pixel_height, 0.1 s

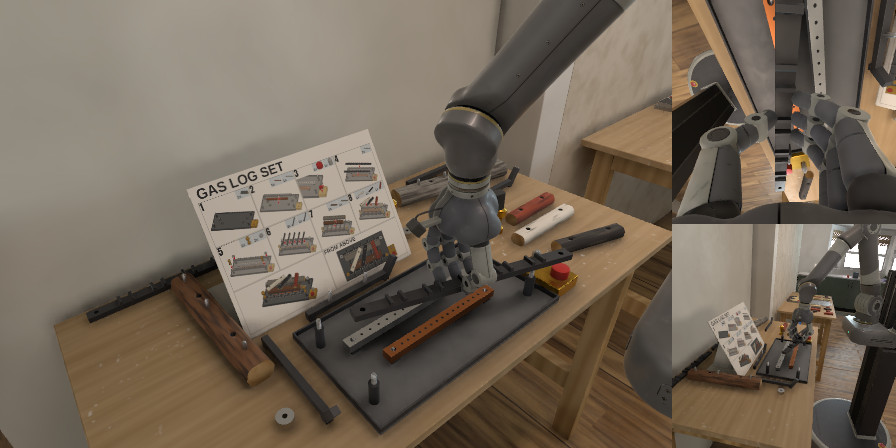R 188 512 622, 5 100 6, -34 -4 94, 17, tips 0 -21 175, 30 19 178, 0 19 178, -30 19 178. Base. Camera 644, -3 54 84, 100 6 0

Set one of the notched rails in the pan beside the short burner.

R457290124499476498485t500537480i500479491m500477490r500477490 B500500500
